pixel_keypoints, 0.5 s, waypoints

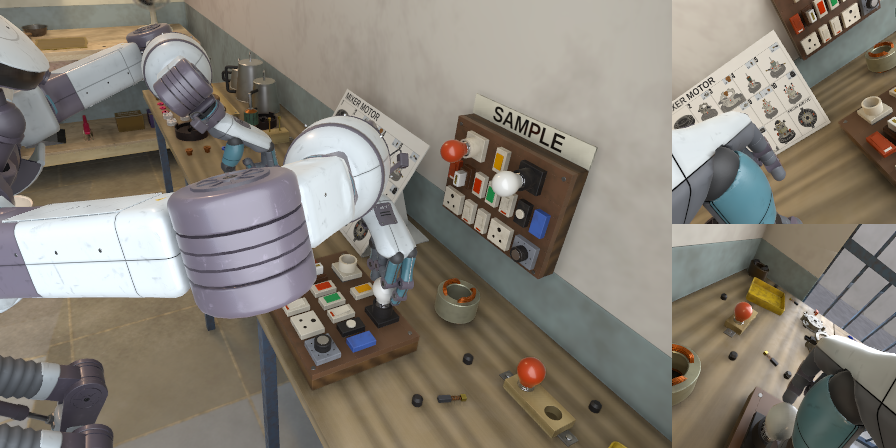R 91 110 886, -5 84 54, 41 51 -76, 30, tips 21 23 153, 22 93 154, 9 56 79. L -182 -84 1070, -4 84 54, -89 22 -40, 31, tips 21 -23 153, 21 -93 155, 9 -55 93. Camera 686, 4 -84 -54

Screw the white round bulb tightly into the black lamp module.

R555506499533585480564590520t501499500i500501500m500499512 L413365499403445498428438501t500501500i500500500m500500500
